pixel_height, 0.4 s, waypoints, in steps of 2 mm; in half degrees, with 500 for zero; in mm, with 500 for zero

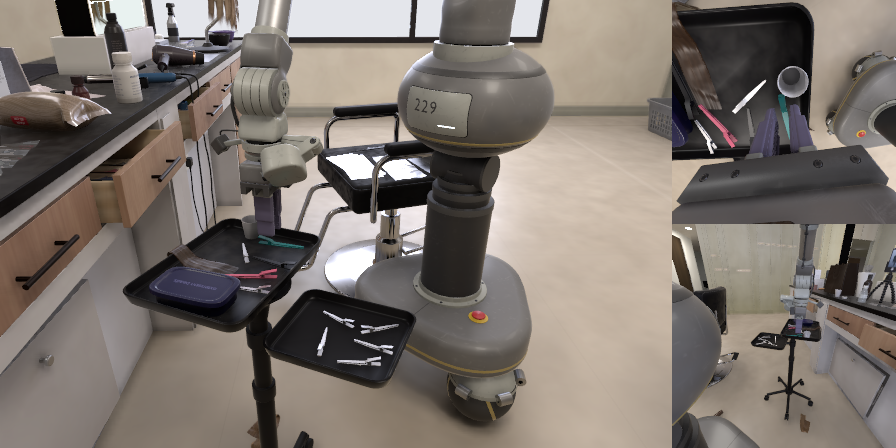R -114 364 733, 0 100 0, 27 0 96, 19. Camera 993, 0 44 90, 100 0 0

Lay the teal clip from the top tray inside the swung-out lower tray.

R269237302500500500500
